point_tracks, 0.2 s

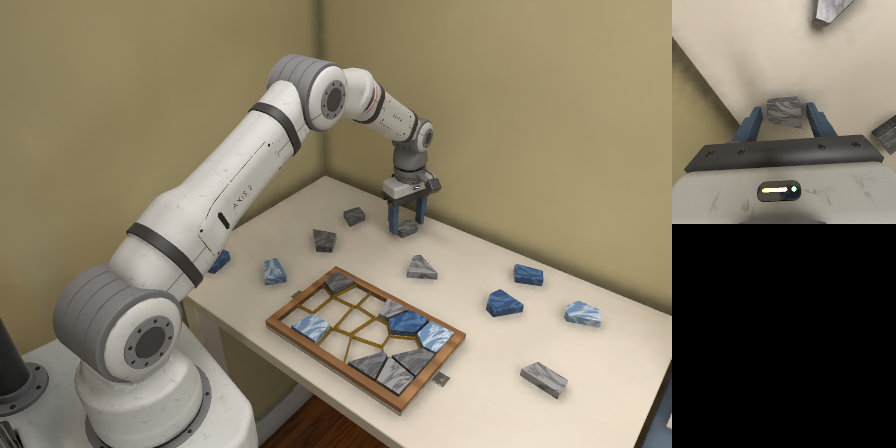R 162 -2 1225, 3 82 57, -86 32 -41, 64. Camera 729, -3 -82 -57
0: (408.5, 176.5, 1.156)
1: (420.2, 216.4, 1.242)
2: (390.9, 227.9, 1.208)

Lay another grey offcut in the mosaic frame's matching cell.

0: (408.5, 176.8, 1.157)
1: (413.4, 219.4, 1.234)
2: (398.1, 225.3, 1.217)
